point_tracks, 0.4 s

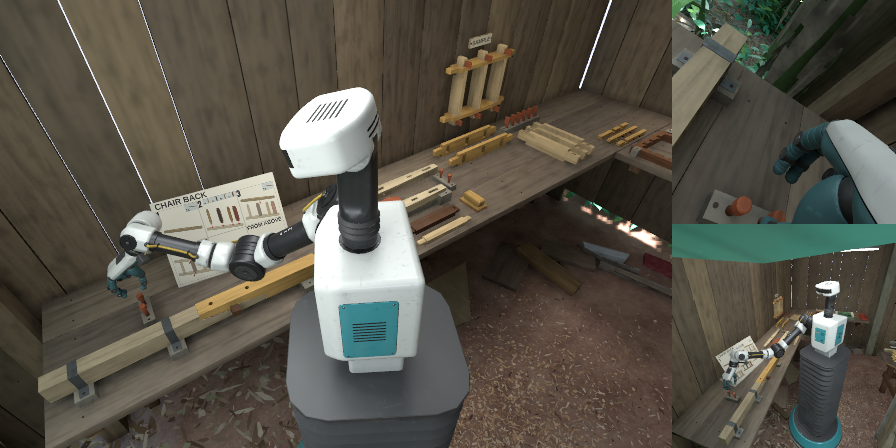R -601 194 1156, 6 75 65, -92 30 -26, 38, tips 15 20 124, 23 73 125, 7 74 125, -10 40 66, -21 39 59. Base. Camera 1019, -6 -76 -65
0: (115.0, 260.3, 1.078)
1: (142.5, 285.0, 1.164)
2: (121.8, 291.7, 1.148)
3: (0.015, 0.020, 0.124)
4: (0.023, 0.073, 0.125)
5: (0.007, 0.074, 0.125)
6: (-0.010, 0.040, 0.066)
7: (-0.021, 0.039, 0.059)
base: (0.000, 0.000, 0.000)

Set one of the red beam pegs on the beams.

0: (116.4, 263.5, 1.085)
1: (143.3, 287.9, 1.171)
2: (123.5, 294.4, 1.156)
3: (0.015, 0.023, 0.124)
4: (0.023, 0.074, 0.125)
5: (0.007, 0.073, 0.125)
6: (-0.010, 0.041, 0.066)
